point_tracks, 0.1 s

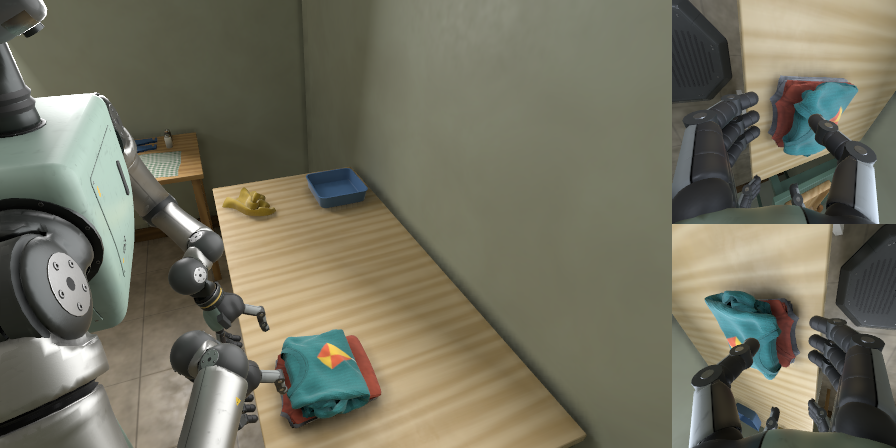R -147 362 803, 38 62 69, -86 51 1, 58, tips 0 -38 145, 23 37 147, 0 37 147, -23 37 146. L -208 270 938, 42 69 59, 84 -54 4, 57, tips 0 38 145, 23 -37 146, 0 -37 146, -23 -37 147. Base. Camera 897, 0 -82 -57
0: (232.0, 376.9, 0.721)
1: (280.3, 387.7, 0.803)
2: (248.3, 406.5, 0.804)
3: (0.000, -0.038, 0.145)
4: (0.023, 0.037, 0.147)
5: (0.000, 0.037, 0.147)
6: (-0.023, 0.037, 0.146)
10: (219.8, 306.1, 0.867)
11: (262.7, 325.3, 0.939)
12: (235.8, 343.0, 0.936)
13: (0.000, 0.038, 0.145)
14: (0.023, -0.037, 0.146)
15: (0.000, -0.037, 0.146)
16: (-0.023, -0.037, 0.147)
base: (0.000, 0.000, 0.000)

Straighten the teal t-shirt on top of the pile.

0: (238.0, 371.8, 0.710)
1: (286.4, 383.2, 0.793)
2: (251.6, 403.4, 0.792)
3: (0.000, -0.040, 0.145)
4: (0.023, 0.038, 0.147)
5: (0.000, 0.038, 0.147)
6: (-0.023, 0.038, 0.146)
10: (223.9, 297.7, 0.866)
11: (266.6, 318.0, 0.938)
12: (237.2, 336.5, 0.933)
13: (0.000, 0.040, 0.145)
14: (0.023, -0.038, 0.146)
15: (0.000, -0.039, 0.146)
16: (-0.023, -0.039, 0.147)
